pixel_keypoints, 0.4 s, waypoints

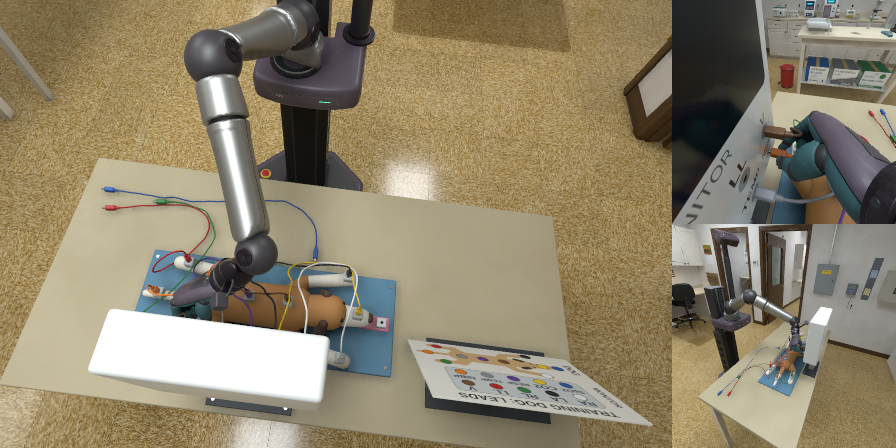R -289 215 846, -16 87 47, -98 -21 4, 0, tips 12 39 123, 15 60 126, 7 45 62, -10 43 56, -22 41 51. Base. Camera 1079, 5 -44 -90

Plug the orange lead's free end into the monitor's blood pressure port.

R354594497360667496350664496t508533483i507462479m500500500r500500500l501498502 B500500501
